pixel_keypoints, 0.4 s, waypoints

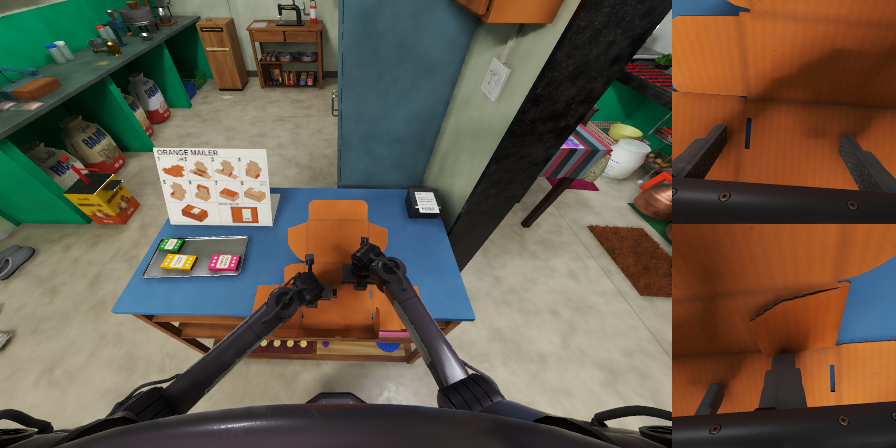R 68 202 813, -6 54 84, 100 5 4, 0. L -68 228 800, 1 33 94, 100 2 -1, 109. Base. Head 0 50. Camera 1577, 0 -64 -77

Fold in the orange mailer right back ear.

R527595457515603476529603475 L475600503491605502464604501 B500500500
